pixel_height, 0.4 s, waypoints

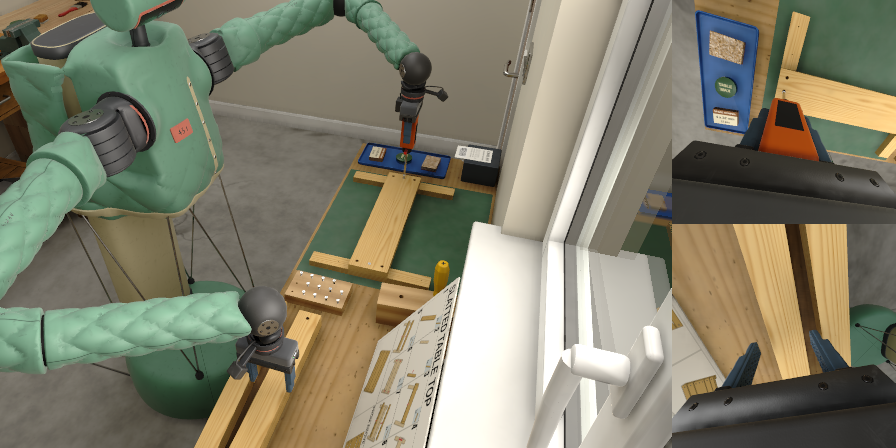R -131 929 626, 0 100 0, -95 0 32, 69. L 218 815 1398, 0 100 0, -31 0 -95, 42. Base. Camera 1009, 0 64 77, 100 0 0

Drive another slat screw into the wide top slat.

R270379080 L407137184500500500490
